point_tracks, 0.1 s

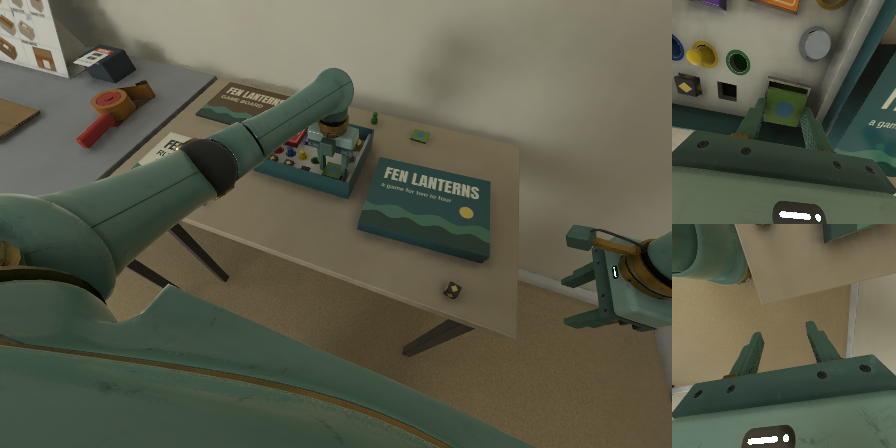R 390 127 431, 1 53 85, 36 -80 49, 60. L -7 -150 696, 0 55 84, 93 30 -19, 49. Base. Camera 564, 0 -53 -85
0: (646.0, 273.7, 0.329)
1: (575.1, 324.1, 0.411)
2: (571.1, 278.4, 0.450)
10: (332.2, 128.0, 0.595)
11: (344.7, 169.9, 0.689)
12: (320.5, 163.1, 0.703)
base: (0.000, 0.000, 0.000)

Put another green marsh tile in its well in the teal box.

0: (645.9, 273.7, 0.329)
1: (575.1, 324.0, 0.411)
2: (571.1, 278.4, 0.450)
10: (333.4, 130.5, 0.605)
11: (343.4, 171.2, 0.700)
12: (323.0, 165.3, 0.711)
